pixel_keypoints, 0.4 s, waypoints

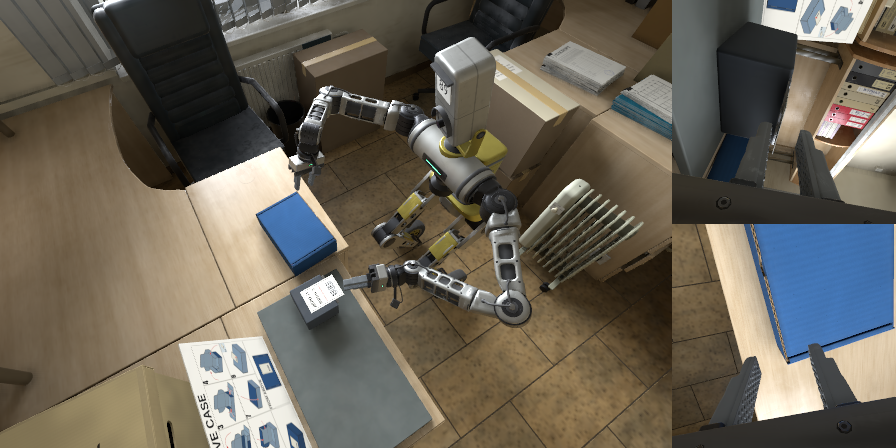R -112 -141 1148, -16 63 76, -80 36 -48, 46. L 35 189 1017, -98 18 -5, -5 -52 -85, 24. Base. Camera 1806, -4 -53 -85

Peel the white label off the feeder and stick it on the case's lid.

R471399500 L538582507501588504500596504 B500500500
